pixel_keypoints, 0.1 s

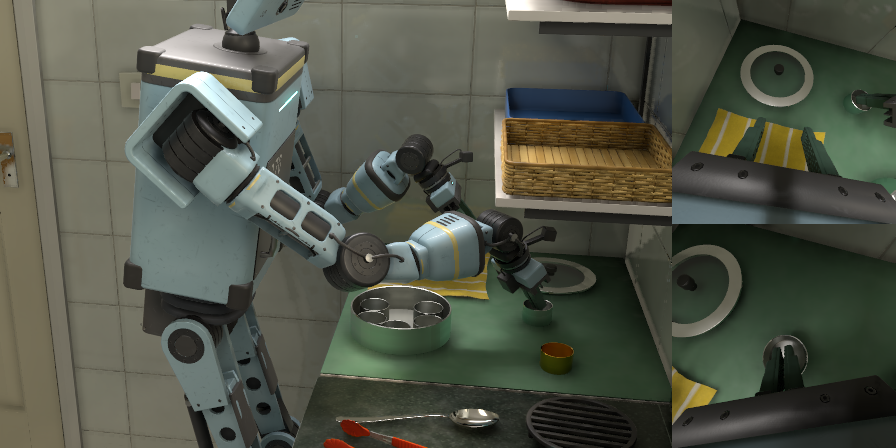R 408 158 1814, 48 70 53, 47 30 -83, 4. L 303 5 1983, 64 75 17, -16 35 -93, 50. Base. Camera 811, 0 -94 -34

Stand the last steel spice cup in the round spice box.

R676560501690612509708627494 L602440500
